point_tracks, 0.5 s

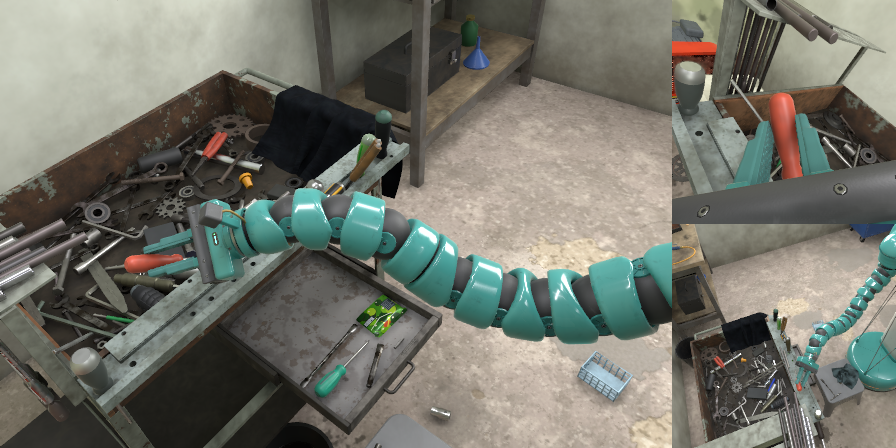R -261 53 793, -94 28 18, -25 -95 17, 23. Camera 1136, -8 -72 -69
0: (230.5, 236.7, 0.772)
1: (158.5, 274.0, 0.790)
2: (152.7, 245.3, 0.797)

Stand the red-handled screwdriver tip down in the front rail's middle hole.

0: (251.5, 243.9, 0.776)
1: (167.0, 251.1, 0.778)
2: (171.3, 225.8, 0.789)
